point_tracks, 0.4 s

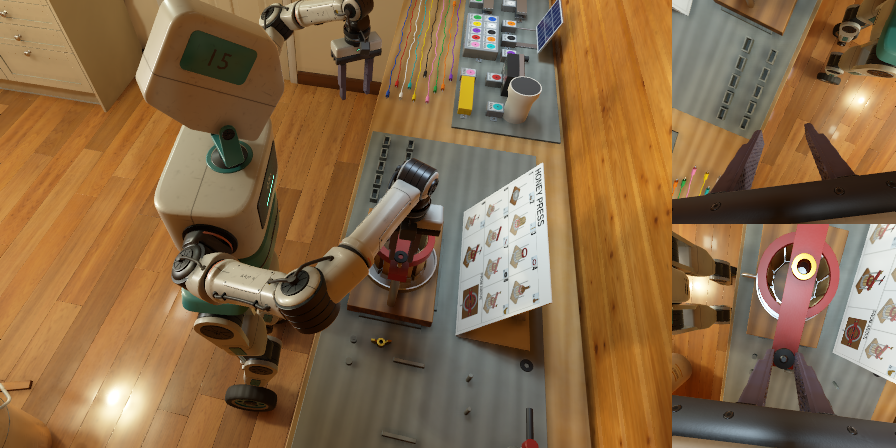R 149 69 1048, 0 59 81, 99 13 -9, 30. L 54 -385 1337, 0 59 81, -94 28 -20, 62. Base. Camera 1178, 0 -59 -81
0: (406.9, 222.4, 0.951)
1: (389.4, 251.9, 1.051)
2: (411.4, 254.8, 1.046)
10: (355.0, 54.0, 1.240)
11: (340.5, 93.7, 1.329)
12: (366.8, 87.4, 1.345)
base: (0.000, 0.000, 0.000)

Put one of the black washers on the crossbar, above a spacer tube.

0: (406.8, 226.0, 0.952)
1: (395.9, 255.9, 1.050)
2: (404.7, 257.1, 1.049)
